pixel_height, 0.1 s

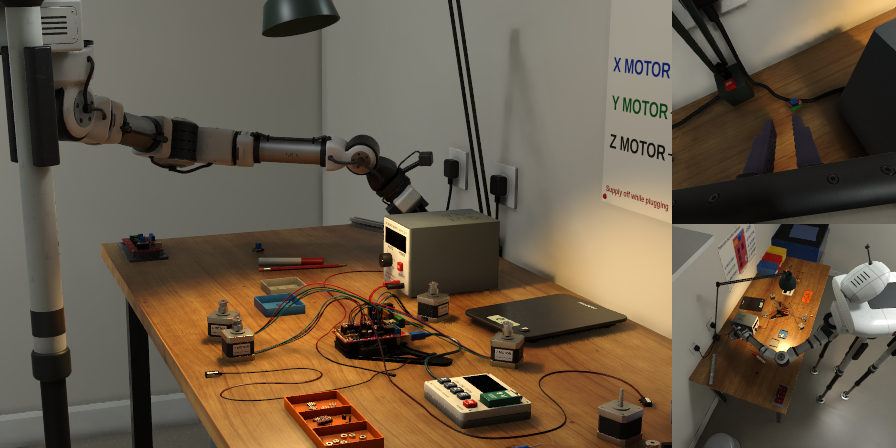R 207 481 2121, 71 70 6, 9 -1 -100, 20. Base. Camera 548, 0 21 98, 100 0 0

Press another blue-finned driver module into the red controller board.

R441232067
